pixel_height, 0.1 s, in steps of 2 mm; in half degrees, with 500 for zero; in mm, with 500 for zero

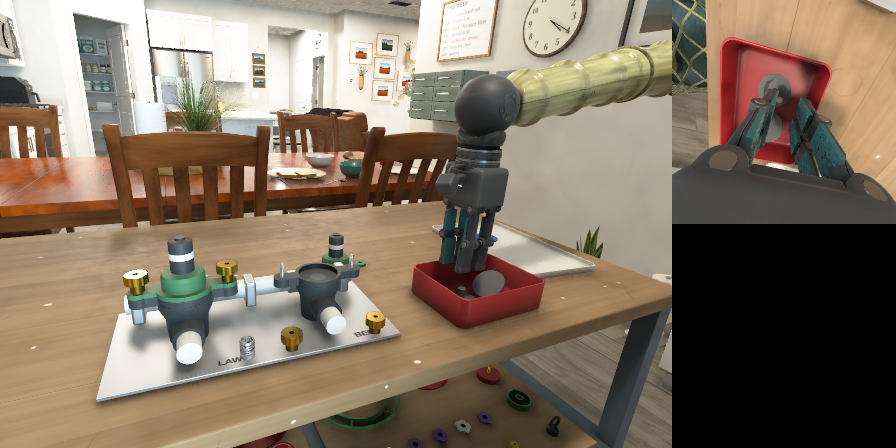R 214 230 563, 0 100 0, -38 0 93, 27. Camera 1105, 1 31 95, 100 -4 0

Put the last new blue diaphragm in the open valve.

R469242440500500500500
